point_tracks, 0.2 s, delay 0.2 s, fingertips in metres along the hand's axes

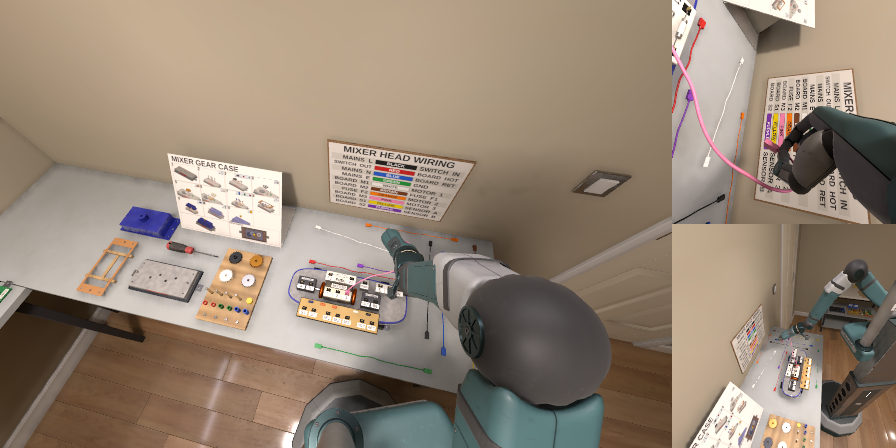R 195 55 805, 49 5 87, -56 -74 36, 0, tips 17 42 106, 19 51 108, 7 46 62. Base. Head 82 58. Camera 931, 0 -53 -85
0: (387.4, 241.9, 0.700)
1: (402.2, 244.0, 0.802)
2: (397.9, 238.9, 0.809)
3 thumb: (0.017, 0.042, 0.106)
4 index: (0.019, 0.051, 0.108)
5 middle: (0.007, 0.046, 0.062)
base: (0.000, 0.000, 0.000)
head: (1.431, 1.014)

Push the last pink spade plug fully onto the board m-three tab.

0: (387.2, 242.0, 0.701)
1: (402.2, 244.2, 0.801)
2: (397.9, 239.0, 0.809)
3 thumb: (0.023, 0.068, 0.084)
4 index: (0.025, 0.027, 0.086)
base: (-0.090, 0.003, -0.062)
